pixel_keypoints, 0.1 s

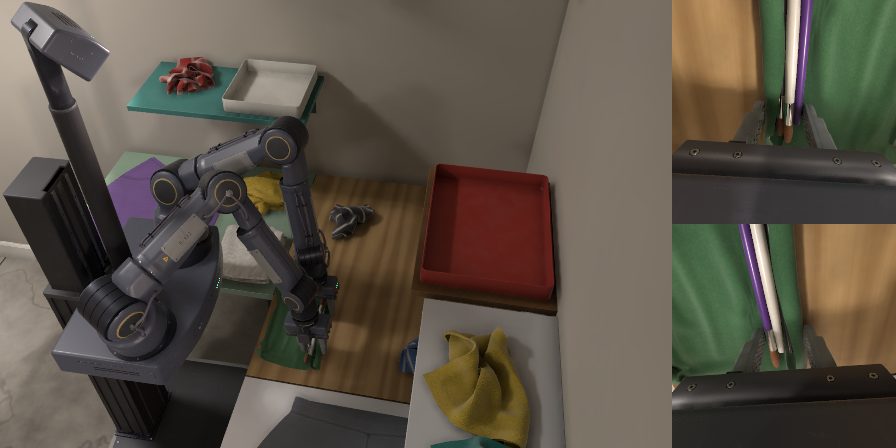R -59 327 1654, 13 73 68, 97 6 -25, 45. L -39 237 1745, 13 73 68, -97 -6 25, 44. Base. Camera 2154, -2 -71 -70

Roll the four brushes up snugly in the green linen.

R468640501463680501490684499 L477582501474623500496626499 B500500500
